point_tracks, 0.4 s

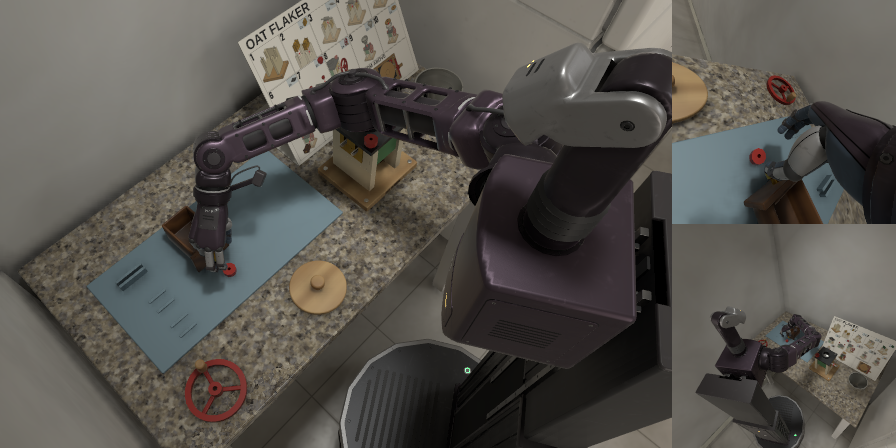R -210 53 1015, 0 50 86, -16 85 -50, 42, tips 13 12 104, 20 66 105, 5 67 105, -9 34 55, -18 33 50. Base. Camera 1001, 0 -50 -87
0: (210.0, 218.6, 0.912)
1: (227.3, 237.0, 1.031)
2: (218.6, 266.0, 1.000)
3: (0.013, 0.012, 0.104)
4: (0.020, 0.066, 0.105)
5: (0.005, 0.067, 0.105)
6: (-0.009, 0.034, 0.055)
7: (-0.018, 0.033, 0.050)
base: (0.000, 0.000, 0.000)

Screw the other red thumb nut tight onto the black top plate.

0: (211.2, 226.1, 0.925)
1: (226.3, 242.7, 1.044)
2: (220.7, 271.9, 1.014)
